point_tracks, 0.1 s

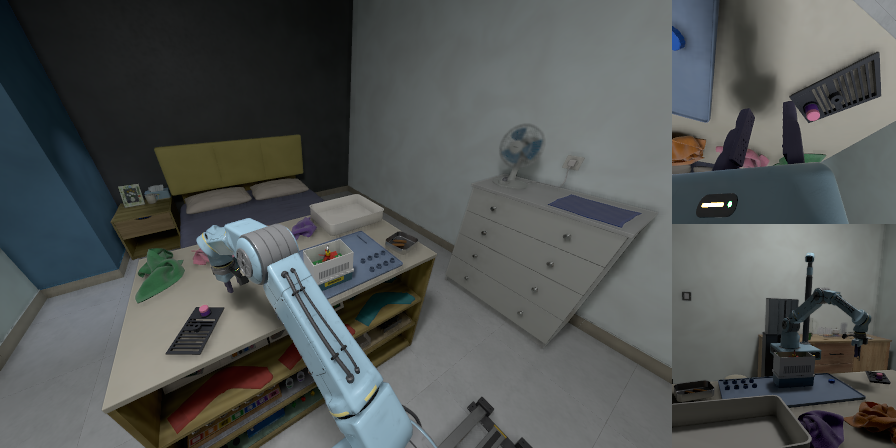R -358 220 780, 0 86 51, -34 48 -81, 35. Base. Camera 729, 0 -86 -50
0: (221.4, 259.8, 0.719)
1: (236.0, 281.7, 0.802)
2: (224.5, 293.0, 0.758)
base: (0.000, 0.000, 0.000)

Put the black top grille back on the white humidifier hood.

0: (207.6, 267.6, 0.705)
1: (222.8, 288.9, 0.789)
2: (212.0, 301.3, 0.743)
